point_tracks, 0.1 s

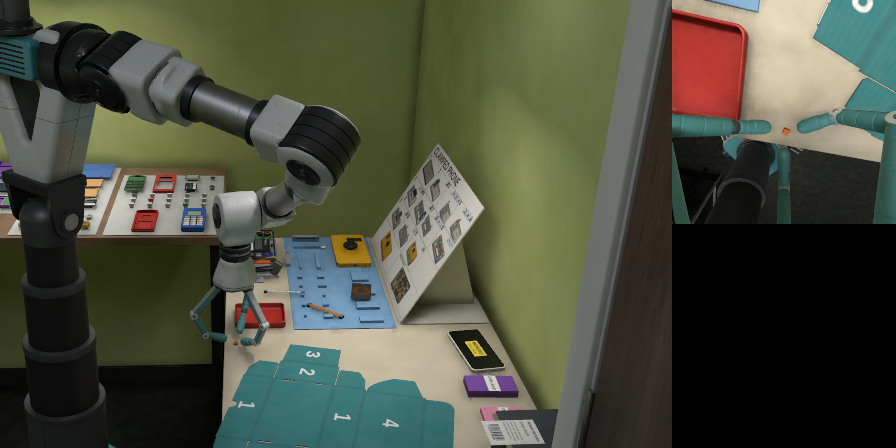R -199 246 1656, -4 91 40, -22 38 -90, 34, tips 0 -23 167, 20 12 167, -20 12 168. Base. Camera 1677, 4 -92 -39
0: (234.6, 293.9, 1.607)
1: (239.3, 340.2, 1.680)
2: (230.3, 354.2, 1.631)
3: (0.000, -0.023, 0.167)
4: (0.020, 0.012, 0.167)
5: (-0.020, 0.012, 0.168)
base: (0.000, 0.000, 0.000)

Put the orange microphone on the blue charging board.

0: (235.3, 294.8, 1.610)
1: (239.2, 342.0, 1.679)
2: (231.8, 354.0, 1.638)
3: (0.000, -0.018, 0.167)
4: (0.016, 0.010, 0.167)
5: (-0.016, 0.009, 0.168)
